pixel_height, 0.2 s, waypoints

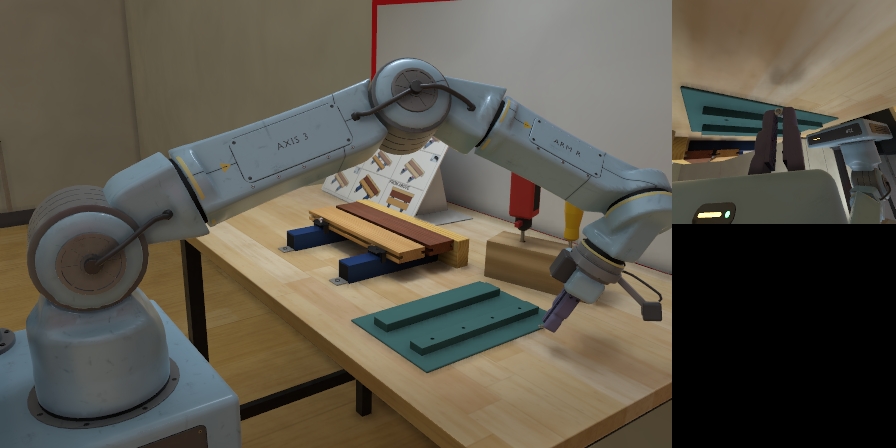R 302 387 759, -44 89 10, -21 0 -98, 8. Base. Camera 431, 0 31 95, 100 0 0

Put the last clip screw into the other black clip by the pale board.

R552318047500500500492 B500500500
